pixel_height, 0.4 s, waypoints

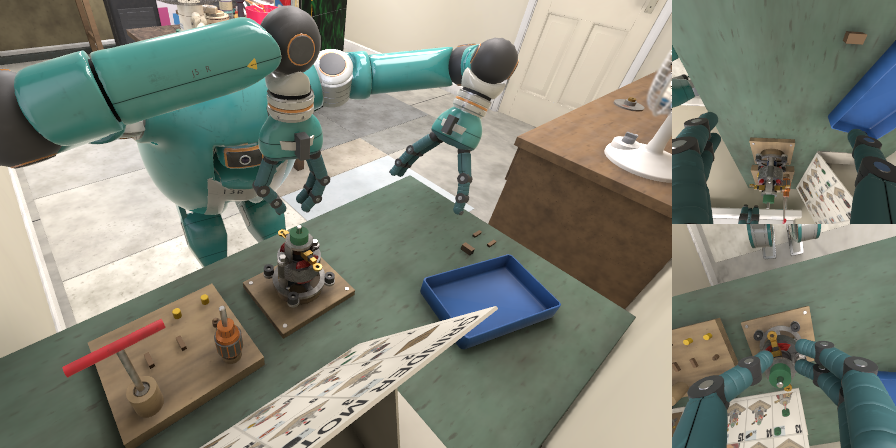R -45 360 471, 0 100 1, 88 -1 48, 22, tips 0 -20 145, 12 20 147, -12 18 146. L 199 394 587, -32 91 -28, 64 -1 -77, 126, tips 0 75 145, 12 -74 147, -12 -74 147. Base. Camera 526, 4 65 76, 100 -7 0

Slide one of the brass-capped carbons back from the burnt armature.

R299203158500479500499t500500500i500500500m500500500 L426185132 B500500500
